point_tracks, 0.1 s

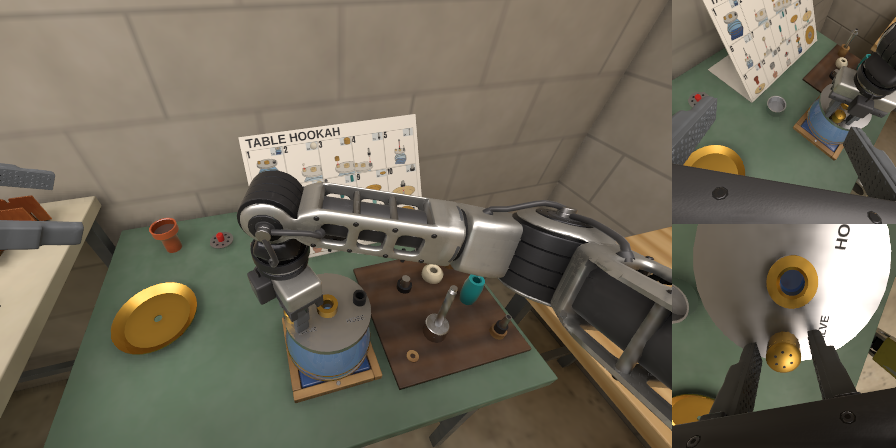R -66 134 460, 0 73 69, 56 56 -60, 41. L -290 -21 306, 58 2 81, 71 48 -51, 110. Base. Head 0 43. Camera 559, 0 -73 -68
0: (282.4, 260.0, 0.378)
1: (283.0, 296.2, 0.479)
2: (302.1, 325.8, 0.442)
10: (-185.0, 189.7, 0.208)
11: (65.4, 234.9, 0.272)
12: (37.2, 176.7, 0.339)
base: (0.000, 0.000, 0.000)
head: (-0.001, 0.752)

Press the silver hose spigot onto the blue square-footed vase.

0: (289.1, 250.9, 0.363)
1: (289.3, 289.3, 0.465)
2: (310.5, 318.7, 0.429)
head: (-0.003, 0.751)
